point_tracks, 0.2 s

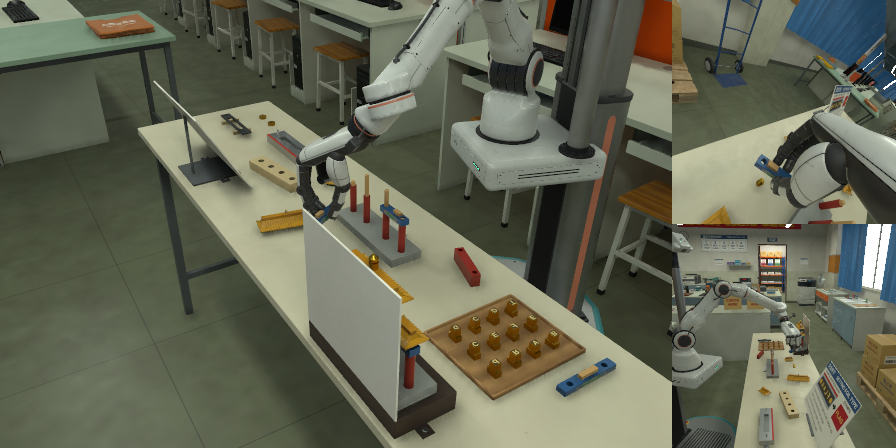R -25 -32 1301, 1 86 50, -87 -24 44, 15, tips 21 46 177, 33 83 178, 9 82 178, -14 61 80, -31 59 72. Base. Camera 781, -2 -86 -52
0: (321.8, 155.1, 1.241)
1: (330.3, 209.5, 1.293)
2: (316.1, 205.7, 1.309)
3: (0.021, 0.046, 0.177)
4: (0.033, 0.083, 0.178)
5: (0.009, 0.082, 0.178)
6: (-0.014, 0.061, 0.080)
7: (-0.031, 0.059, 0.072)
base: (0.000, 0.000, 0.000)

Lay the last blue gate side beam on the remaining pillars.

0: (324.8, 149.8, 1.246)
1: (330.0, 203.4, 1.302)
2: (322.6, 200.6, 1.313)
3: (0.022, 0.063, 0.172)
4: (0.032, 0.076, 0.176)
5: (0.008, 0.075, 0.175)
6: (-0.014, 0.062, 0.079)
7: (-0.030, 0.058, 0.073)
